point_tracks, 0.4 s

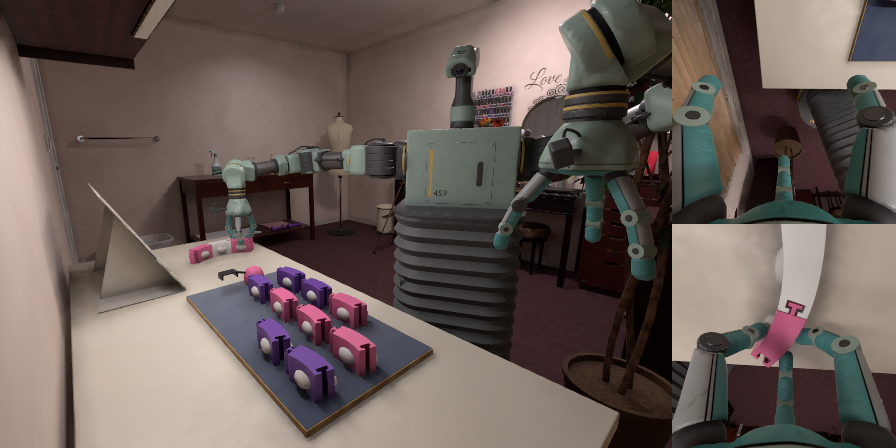R -342 55 1193, 4 98 17, -18 -16 97, 32, tips 0 -30 147, 17 13 145, -17 13 145. L 300 26 416, 2 97 22, -94 -6 35, 142, tips 0 82 147, 71 -41 147, -71 -41 147. Base. Camera 356, -2 -97 -22
0: (237.4, 205.3, 1.172)
1: (239.6, 239.9, 1.167)
2: (241.0, 236.9, 1.218)
3: (0.000, -0.030, 0.147)
4: (0.017, 0.013, 0.145)
5: (-0.017, 0.013, 0.145)
10: (587.4, 145.9, 0.389)
11: (501.7, 238.8, 0.444)
12: (655.0, 249.2, 0.388)
13: (0.000, 0.082, 0.147)
14: (0.071, -0.041, 0.147)
15: (-0.071, -0.041, 0.147)
base: (0.000, 0.000, 0.000)

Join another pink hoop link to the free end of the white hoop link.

0: (237.3, 204.6, 1.172)
1: (239.3, 239.6, 1.160)
2: (241.1, 235.8, 1.225)
3: (0.000, -0.036, 0.147)
4: (0.028, 0.016, 0.146)
5: (-0.028, 0.016, 0.146)
10: (587.4, 145.7, 0.389)
11: (501.6, 238.6, 0.444)
12: (654.9, 249.1, 0.388)
